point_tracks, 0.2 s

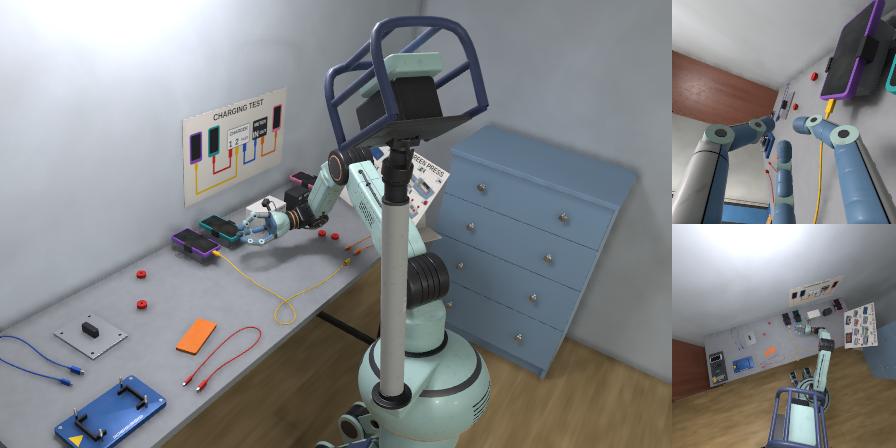R -284 29 1740, -86 24 -45, 1 89 46, 24, tips 0 -20 146, 17 10 146, -17 11 147. Base. Camera 1072, 11 -85 -51
0: (277.5, 222.9, 1.794)
1: (241.2, 226.1, 1.730)
2: (242.5, 238.8, 1.750)
3: (0.000, -0.020, 0.146)
4: (0.017, 0.010, 0.146)
5: (-0.017, 0.011, 0.147)
base: (0.000, 0.000, 0.000)

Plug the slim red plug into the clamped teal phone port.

0: (274.7, 223.5, 1.785)
1: (238.7, 228.5, 1.720)
2: (240.5, 241.1, 1.741)
4: (0.016, 0.010, 0.146)
5: (-0.017, 0.010, 0.147)
